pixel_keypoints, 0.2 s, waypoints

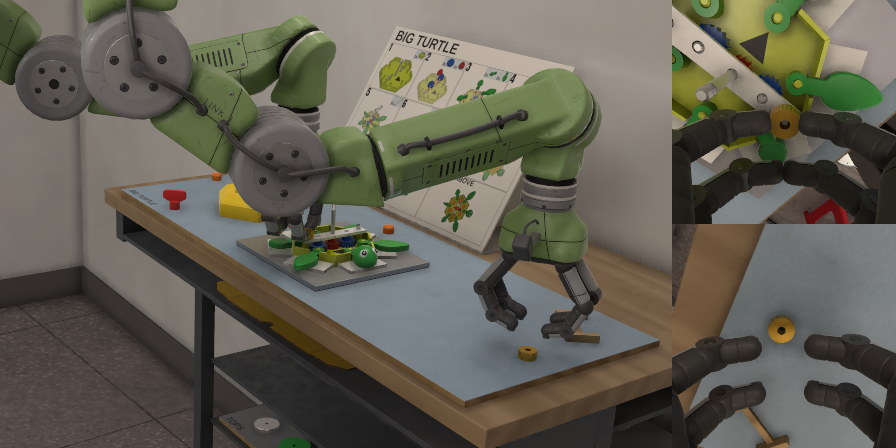R 224 120 1222, -5 95 32, -90 -18 40, 27, tips 18 -21 130, 18 21 131, -18 22 131, -18 -21 131. L -58 17 1468, -5 95 32, -26 29 -92, 15, tips 19 15 131, 18 -15 131, -18 -6 127, -18 7 127. Base. Camera 522, 5 -95 -31

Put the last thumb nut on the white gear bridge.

R706507500t500500500i500500500m500500500r500501500 L461391503454520507460514497t500495497i500509496m500499500r500501500 B500500500
